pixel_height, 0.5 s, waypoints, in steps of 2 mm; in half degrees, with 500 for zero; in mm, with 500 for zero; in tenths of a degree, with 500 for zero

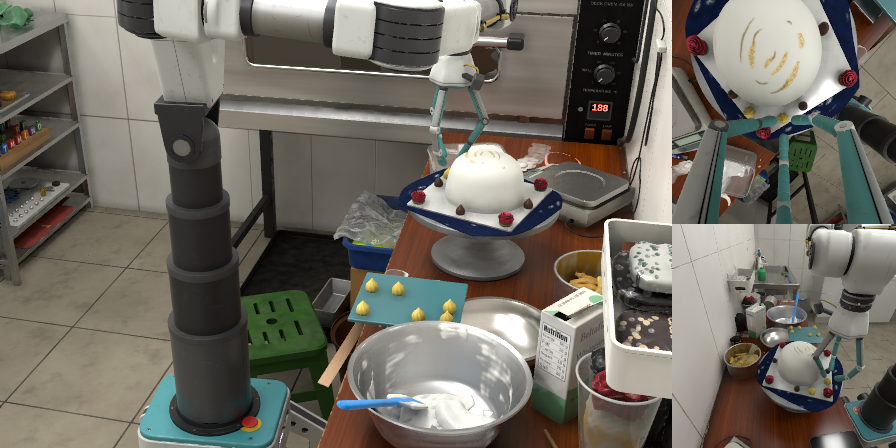R 209 650 1542, 0 100 0, -99 0 10, 26, tips 0 -19 199, 17 10 200, -17 9 200. Base. Camera 1628, 0 46 89, 100 1 0

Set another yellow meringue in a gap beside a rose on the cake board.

R435134526500500500499t500500500i500500500m500500500 B500501500
